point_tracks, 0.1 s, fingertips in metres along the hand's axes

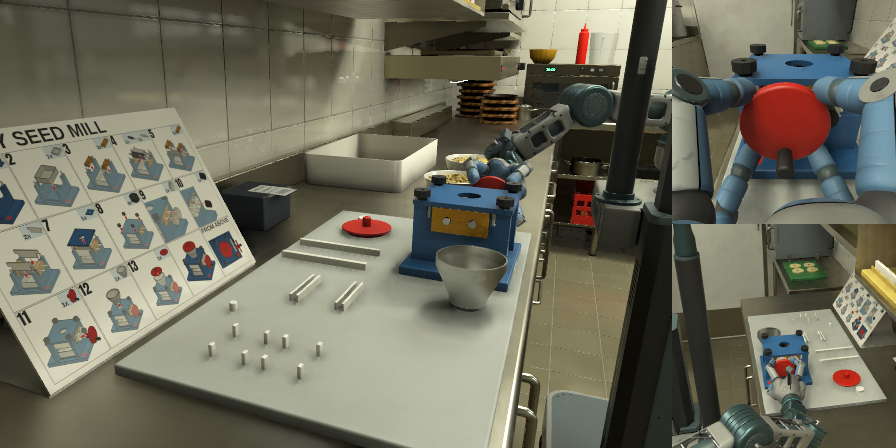R 287 -49 982, -40 28 -87, -65 58 49, 72, tips 0 -45 156, 46 0 157, 0 46 157, -45 0 157. Base. Camera 1199, 1 -95 -30
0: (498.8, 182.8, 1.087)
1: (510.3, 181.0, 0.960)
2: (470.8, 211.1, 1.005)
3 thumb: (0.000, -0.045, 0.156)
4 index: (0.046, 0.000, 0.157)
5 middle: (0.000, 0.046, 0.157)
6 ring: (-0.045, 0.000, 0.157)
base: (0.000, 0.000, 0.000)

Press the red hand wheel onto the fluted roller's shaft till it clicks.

0: (498.7, 183.3, 1.080)
1: (507.0, 184.0, 0.957)
2: (473.6, 209.4, 0.994)
3 thumb: (0.000, -0.017, 0.147)
4 index: (0.000, 0.004, 0.135)
5 middle: (0.000, -0.001, 0.135)
6 ring: (0.001, 0.004, 0.136)
